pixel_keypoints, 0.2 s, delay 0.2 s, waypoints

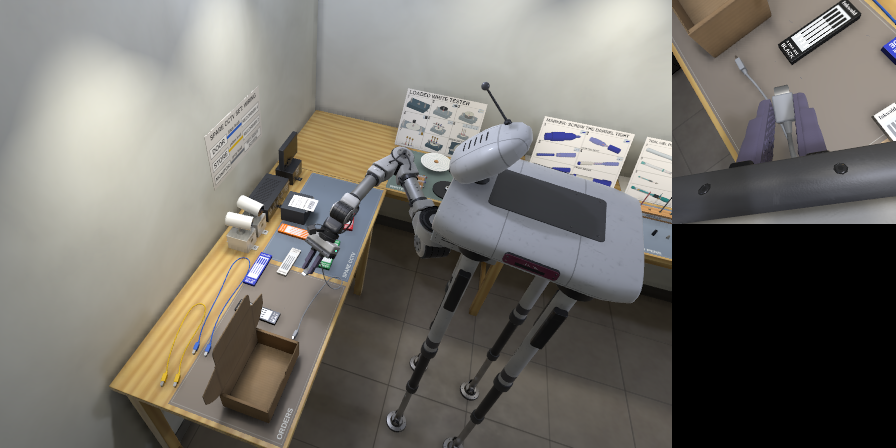R -95 152 1427, -51 85 13, -72 -51 47, 19. Base. Camera 1276, 6 -71 -70

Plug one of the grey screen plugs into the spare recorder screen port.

R497485543478525554475520549 B500500500
